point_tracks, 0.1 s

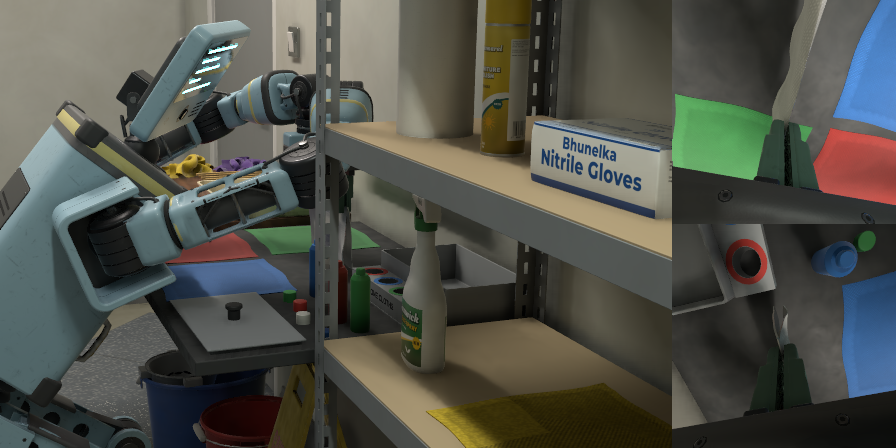R 15 -35 2051, -1 97 23, -94 7 -35, 3. L -52 -73 2230, -1 97 23, -94 7 -34, 3. Base. Camera 576, 1 -98 -22
0: (343.3, 143.8, 2.024)
1: (348.0, 204.6, 2.055)
2: (337.1, 205.4, 2.047)
10: (310.8, 131.9, 2.202)
11: (305.5, 188.6, 2.226)
12: (315.6, 187.9, 2.234)
base: (0.000, 0.000, 0.000)

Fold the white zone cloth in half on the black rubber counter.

0: (343.2, 143.8, 2.024)
1: (347.4, 204.7, 2.055)
2: (337.8, 205.4, 2.048)
10: (310.8, 131.8, 2.202)
11: (306.0, 188.5, 2.227)
12: (315.0, 187.9, 2.234)
